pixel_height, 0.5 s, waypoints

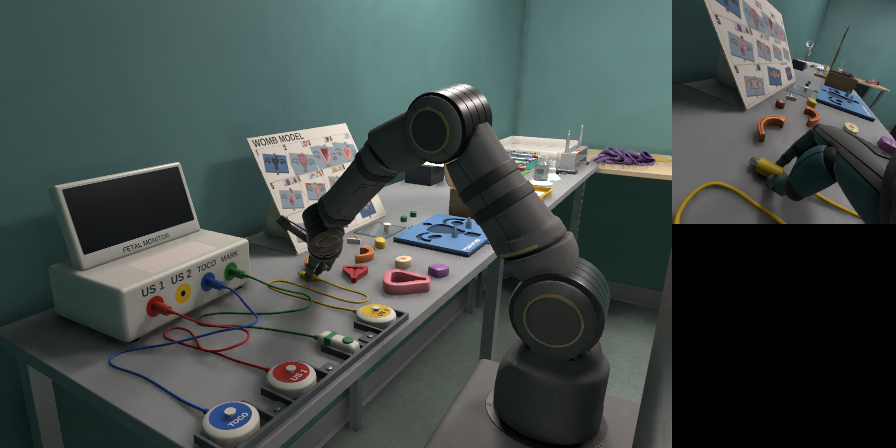R -47 417 1005, -41 87 29, 57 0 82, 5, tips 13 27 104, 13 51 106, 5 37 56. Base. Camera 431, 0 29 96, 100 0 0

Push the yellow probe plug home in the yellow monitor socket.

R311250069500500500495t501513496i502487496m500501497 B500500500
